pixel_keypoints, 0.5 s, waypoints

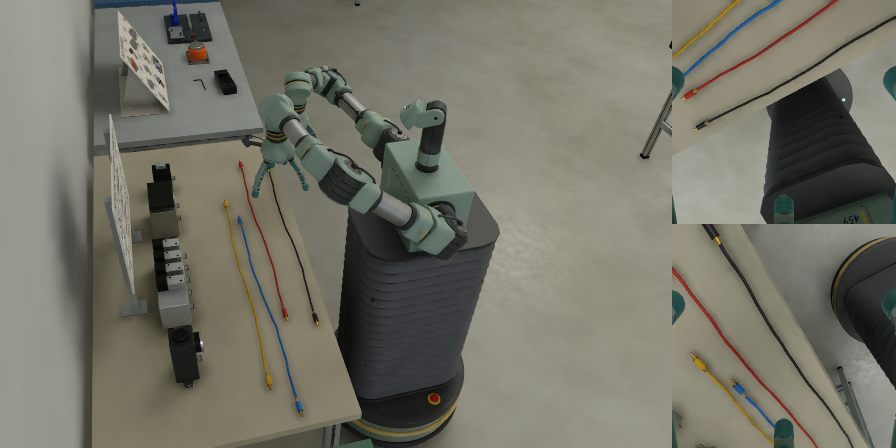R -146 -260 2065, -12 69 71, 70 56 -43, 142, tips 0 -82 147, 71 41 147, -71 41 147. L -166 -122 1760, -5 74 67, -27 -66 70, 142, tips 0 82 147, 71 -41 147, -71 -41 147. Base. Camera 1400, 6 -74 -67

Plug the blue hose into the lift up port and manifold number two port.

R457341498440368497469402500t500512500i490494500m510494500 L441383500432413495451457505t500488500i489506500m511506500 B500500500
